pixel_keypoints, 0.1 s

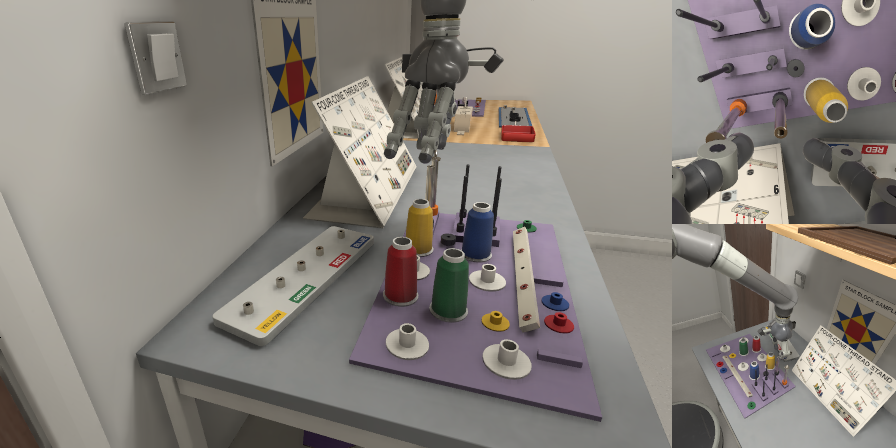R 179 -150 755, 3 91 42, -53 37 -76, 40, tips 0 -37 175, 30 121 161, 0 26 177, -30 121 161. Base. Camera 404, -4 -90 -44

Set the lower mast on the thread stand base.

R600282503601379499591389506t500504500i500504496m500497501r500504496
